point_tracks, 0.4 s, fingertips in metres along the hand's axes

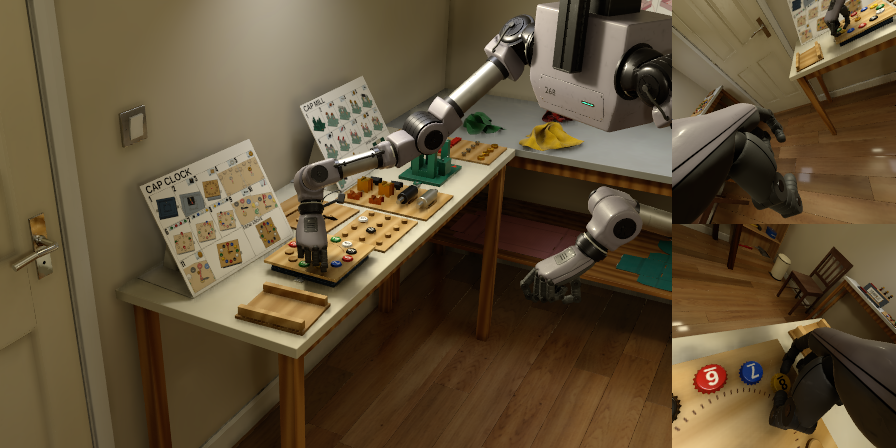R -43 111 2127, 0 87 49, 8 49 -87, 13, tips 16 26 109, 22 63 110, 5 45 63, -12 43 56, -28 40 51. L 434 163 1693, 0 91 42, 100 0 1, 28, tips 16 -17 109, 24 -76 110, 5 -43 74, -11 -40 65, -27 -38 59. Base. Camera 1037, 0 -91 -42
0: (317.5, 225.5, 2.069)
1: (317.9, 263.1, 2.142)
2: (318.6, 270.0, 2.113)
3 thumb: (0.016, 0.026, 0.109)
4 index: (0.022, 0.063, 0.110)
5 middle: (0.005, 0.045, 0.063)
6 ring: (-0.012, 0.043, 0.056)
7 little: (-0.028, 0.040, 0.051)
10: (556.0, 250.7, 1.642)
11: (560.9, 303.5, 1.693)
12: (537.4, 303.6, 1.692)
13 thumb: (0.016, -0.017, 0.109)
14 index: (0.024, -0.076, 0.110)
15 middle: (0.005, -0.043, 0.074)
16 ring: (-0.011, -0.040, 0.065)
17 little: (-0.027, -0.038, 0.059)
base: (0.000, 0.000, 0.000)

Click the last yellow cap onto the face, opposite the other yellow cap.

0: (317.9, 225.7, 2.070)
1: (318.2, 263.1, 2.143)
2: (319.1, 270.3, 2.114)
3 thumb: (0.016, 0.025, 0.109)
4 index: (0.022, 0.064, 0.110)
10: (556.1, 250.7, 1.642)
11: (560.9, 303.5, 1.693)
12: (537.5, 303.6, 1.692)
13 thumb: (0.016, -0.018, 0.108)
16 ring: (-0.012, -0.040, 0.066)
